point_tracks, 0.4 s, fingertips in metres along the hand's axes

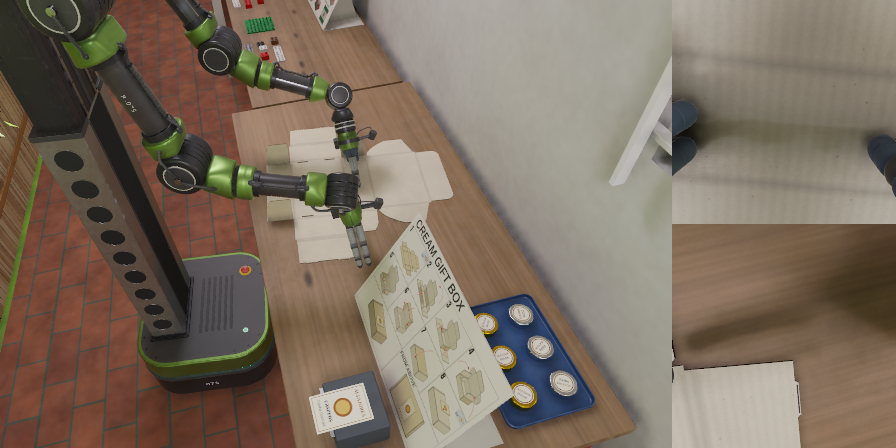R 62 46 1303, 25 73 64, 10 64 -76, 126, tips 0 -75 145, 12 74 147, -12 74 147. L 59 -167 1537, 19 64 75, 11 74 -66, 100, tips 0 59 145, 12 -57 147, -12 -59 146. Base. Camera 1052, -4 -67 -74
0: (347.9, 206.3, 1.226)
1: (355.0, 222.7, 1.359)
2: (362.4, 260.1, 1.247)
3 thumb: (0.000, -0.075, 0.145)
4 index: (0.012, 0.074, 0.147)
5 middle: (-0.012, 0.074, 0.147)
10: (347.2, 139.1, 1.447)
11: (356.7, 182.1, 1.497)
12: (351.4, 156.1, 1.576)
13 thumb: (0.000, 0.059, 0.145)
14 index: (0.012, -0.057, 0.147)
15 middle: (-0.012, -0.059, 0.146)
base: (0.000, 0.000, 0.000)

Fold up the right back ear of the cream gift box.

0: (359.0, 204.6, 1.233)
1: (365.9, 223.6, 1.362)
2: (374.3, 258.5, 1.246)
3 thumb: (0.000, -0.076, 0.145)
10: (346.7, 142.1, 1.456)
11: (356.6, 184.7, 1.506)
12: (351.4, 158.8, 1.585)
14 index: (0.012, -0.058, 0.147)
15 middle: (-0.012, -0.057, 0.147)
